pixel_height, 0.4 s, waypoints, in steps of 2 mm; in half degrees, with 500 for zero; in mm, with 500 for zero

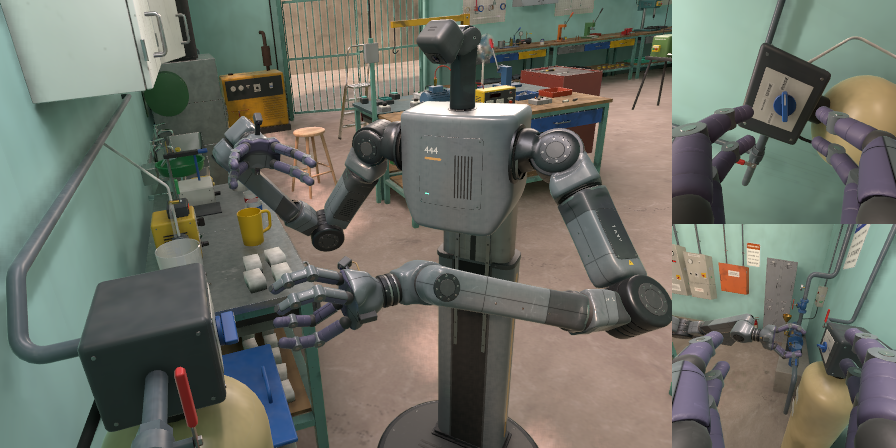R -167 320 1040, 37 13 -92, -91 -16 -39, 151, tips 22 -87 176, 22 87 176, -22 87 176, -22 -87 176. L -130 478 715, -95 0 -30, -11 93 35, 78, tips 22 49 176, 22 -48 176, -22 -49 176, -22 49 176. Camera 1749, -3 40 92, 100 8 0

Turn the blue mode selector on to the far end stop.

R272172715 L296311636501500500501t500501500i500499500m500499500r500501500
